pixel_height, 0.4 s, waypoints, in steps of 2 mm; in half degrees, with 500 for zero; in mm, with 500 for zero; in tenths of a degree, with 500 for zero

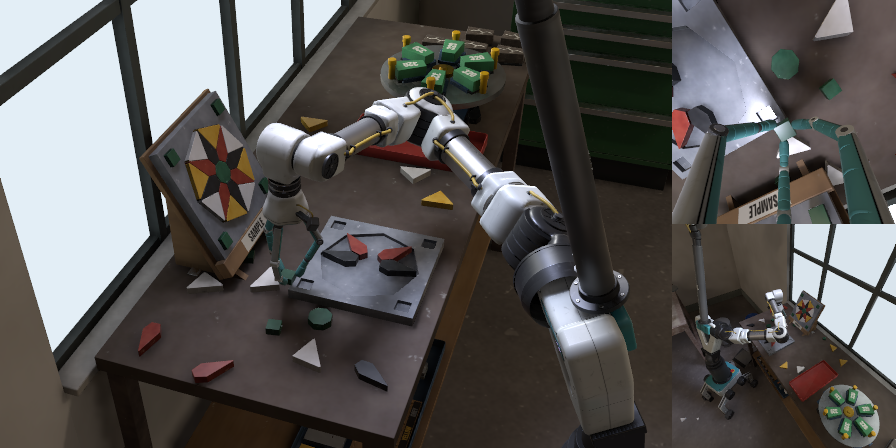R -103 1116 1287, -1 100 0, -98 -1 -18, 27, tips 0 -20 199, 17 10 199, -18 11 199. Base. Camera 1974, -1 61 79, 100 1 0

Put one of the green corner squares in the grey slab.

R305274422500498499485t500507498i492495497m509493497 B500500500
